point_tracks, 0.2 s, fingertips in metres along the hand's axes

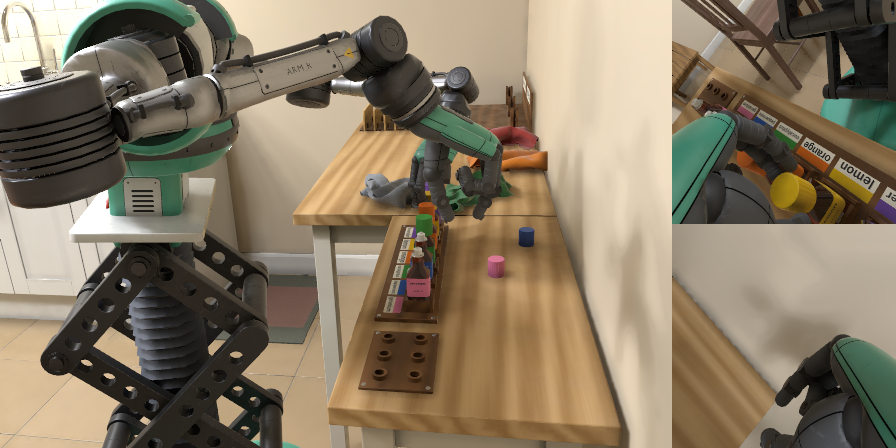R 151 -17 782, 7 93 36, 99 -10 7, 11, tips 15 29 124, 15 65 126, 6 44 74, -10 40 66, -21 39 60. L 181 -55 1277, 6 93 36, 62 -32 72, 35, tips 15 -22 124, 24 -72 126, 6 -72 125, -10 -40 66, -21 -39 59. Camera 524, -7 -93 -35
0: (462.7, 108.4, 0.739)
1: (449.7, 210.1, 0.781)
2: (475.1, 207.6, 0.783)
3 thumb: (0.015, 0.029, 0.124)
4 index: (0.015, 0.065, 0.126)
5 middle: (0.006, 0.044, 0.074)
6 ring: (-0.010, 0.040, 0.066)
7 little: (-0.021, 0.039, 0.060)
10: (427.7, 134.0, 1.233)
11: (435.6, 190.5, 1.297)
12: (420.9, 198.8, 1.257)
13 thumb: (0.015, -0.022, 0.124)
14 index: (0.024, -0.072, 0.126)
15 middle: (0.006, -0.072, 0.125)
16 ring: (-0.010, -0.040, 0.066)
17 little: (-0.021, -0.039, 0.059)

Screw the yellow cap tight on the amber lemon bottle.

0: (462.4, 108.1, 0.739)
1: (449.6, 209.8, 0.781)
2: (474.5, 207.4, 0.783)
4 index: (0.015, 0.065, 0.125)
10: (427.2, 132.9, 1.234)
11: (430.4, 189.2, 1.301)
12: (424.9, 198.3, 1.253)
